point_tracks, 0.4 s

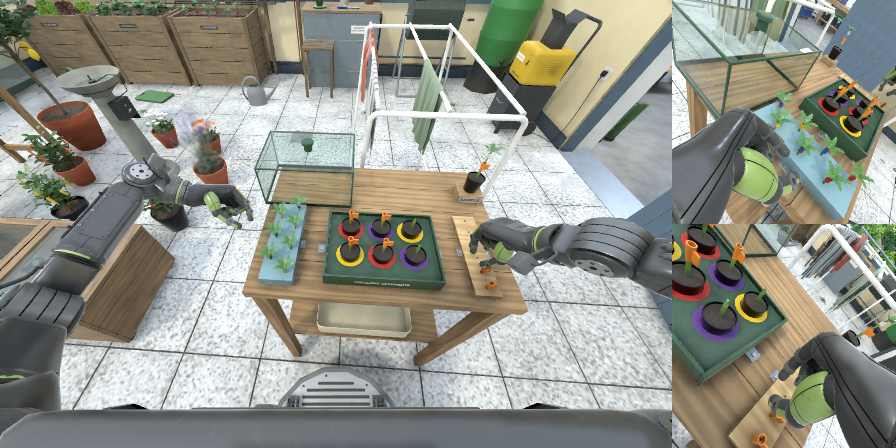R 319 71 539, 0 60 80, -28 -77 58, 10, tips 15 29 124, 15 65 125, 6 43 74, -10 40 66, -21 39 60. L -227 -9 595, 65 76 8, -57 55 -61, 10, tips 15 -29 124, 16 -64 125, 6 -43 75, -10 -40 66, -21 -39 60. Base. Head 0 52. Camera 550, 0 -62 -78
0: (509.6, 222.7, 0.443)
1: (482.7, 260.8, 0.531)
2: (474.4, 249.6, 0.548)
3: (0.015, 0.029, 0.124)
4: (0.015, 0.065, 0.125)
5: (0.006, 0.043, 0.074)
6: (-0.010, 0.040, 0.066)
7: (-0.021, 0.039, 0.060)
10: (208.8, 181.6, 0.585)
11: (237.5, 222.7, 0.586)
12: (247.2, 216.1, 0.604)
13: (0.015, -0.029, 0.124)
14: (0.016, -0.064, 0.125)
15: (0.006, -0.043, 0.075)
16: (-0.010, -0.040, 0.066)
17: (-0.021, -0.039, 0.060)
base: (0.000, 0.000, 0.000)
head: (-0.001, 0.899)

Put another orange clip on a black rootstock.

0: (524.6, 232.7, 0.457)
1: (495.8, 268.1, 0.545)
2: (487.5, 257.0, 0.561)
10: (208.9, 181.5, 0.585)
11: (237.6, 222.6, 0.586)
12: (247.5, 216.0, 0.604)
14: (0.015, -0.064, 0.125)
15: (0.006, -0.044, 0.075)
head: (0.000, 0.898)
